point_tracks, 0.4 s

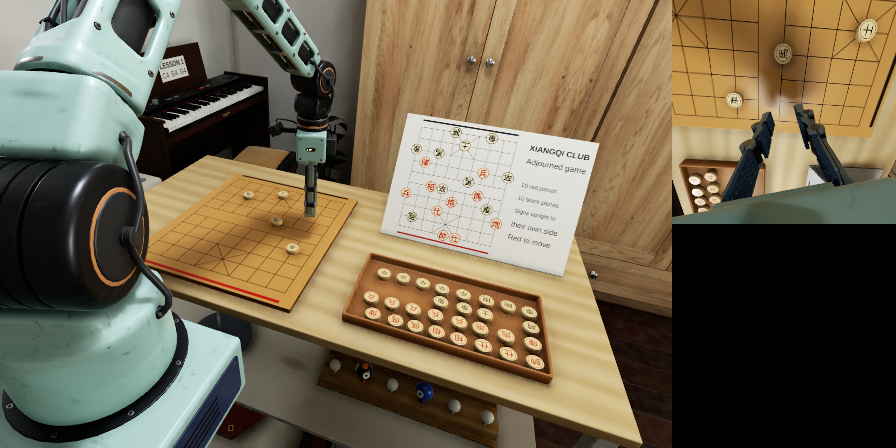R -59 -49 871, -6 83 56, 0 -56 83, 35. Base. Camera 1306, 6 -83 -55
0: (310.8, 154.0, 0.804)
1: (309.1, 208.2, 0.848)
2: (310.4, 196.1, 0.893)
base: (0.000, 0.000, 0.000)

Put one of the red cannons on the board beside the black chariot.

0: (356.2, 171.8, 0.741)
1: (348.9, 228.9, 0.786)
2: (353.9, 215.6, 0.830)
